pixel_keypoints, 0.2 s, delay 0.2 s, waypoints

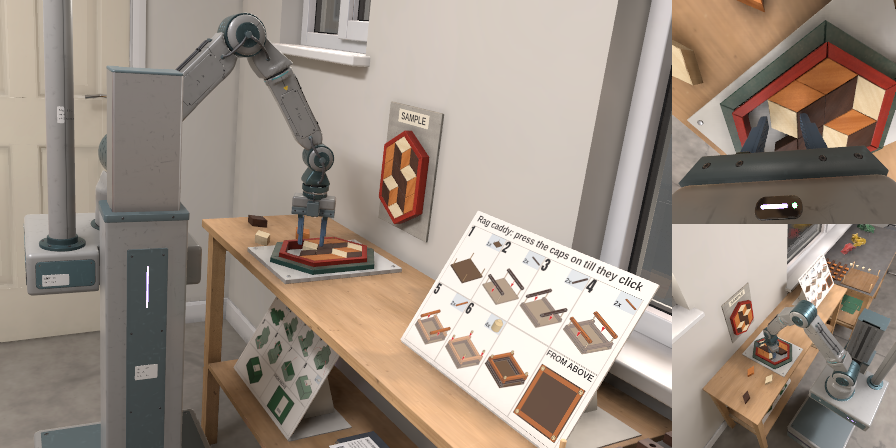R -66 43 1812, -9 96 28, 100 10 -1, 45. Base. Camera 585, 9 -96 -27

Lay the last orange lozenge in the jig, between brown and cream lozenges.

R477442511459505511487510511 B500500501
